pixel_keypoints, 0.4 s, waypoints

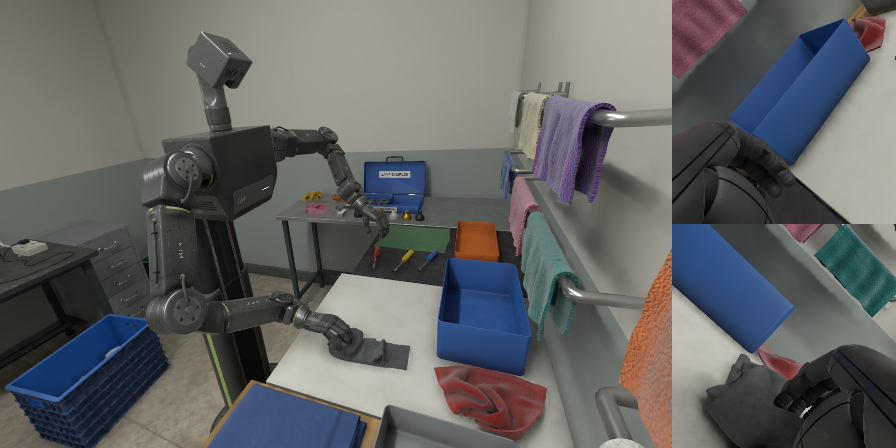R 19 325 861, 60 79 9, 71 -47 -53, 35, tips 12 19 104, 17 65 105, 3 67 105, -11 68 102, -23 69 93. L 146 43 1126, 22 94 26, -71 -3 70, 36, tips 13 -15 105, 18 -64 105, 4 -64 105, -11 -64 102, -23 -65 92. Base. Camera 1447, -9 -92 -38

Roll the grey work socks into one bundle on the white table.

R479626505501678497512670503t500503501i500492500m500492500r500492500l499506498 L533469500532515503546517496t500501499i500500500m500500500r500500500l500500500 B500500500
